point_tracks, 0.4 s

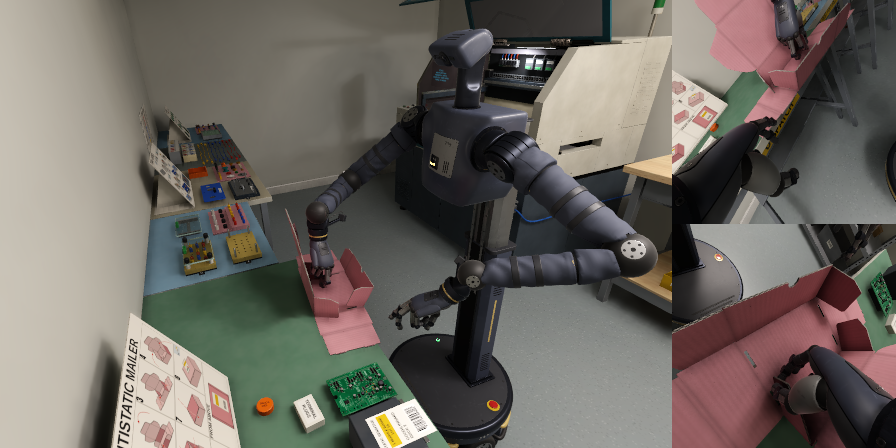R -61 167 1278, -33 67 67, 49 73 -48, 17, tips 23 46 122, 22 63 123, 2 92 119, -10 40 67, -21 39 61. L 235 281 1026, 2 89 46, 98 8 -19, 70, tips 21 -33 125, 24 -131 109, 7 -105 126, -10 -41 66, -21 -39 61. Base. Camera 1613, -5 -89 -45
0: (328.4, 250.2, 1.198)
1: (314.6, 267.7, 1.287)
2: (319.6, 276.2, 1.270)
3: (0.023, 0.046, 0.122)
4: (0.022, 0.063, 0.123)
5: (0.002, 0.092, 0.119)
6: (-0.010, 0.040, 0.067)
7: (-0.021, 0.039, 0.061)
10: (425.0, 290.1, 0.970)
11: (437.7, 327.4, 1.018)
12: (404.1, 323.1, 1.034)
13: (0.021, -0.033, 0.125)
14: (0.024, -0.131, 0.109)
15: (0.007, -0.105, 0.126)
16: (-0.010, -0.041, 0.066)
17: (-0.021, -0.039, 0.061)
base: (0.000, 0.000, 0.000)

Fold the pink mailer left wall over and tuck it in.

0: (331.7, 252.7, 1.202)
1: (318.7, 271.2, 1.289)
2: (321.8, 276.2, 1.279)
3: (0.021, 0.058, 0.116)
4: (0.022, 0.054, 0.120)
5: (0.004, 0.099, 0.121)
6: (-0.010, 0.041, 0.066)
10: (424.7, 290.2, 0.970)
11: (437.5, 327.5, 1.018)
12: (403.9, 323.1, 1.035)
13: (0.020, -0.033, 0.125)
14: (0.025, -0.131, 0.109)
15: (0.007, -0.105, 0.125)
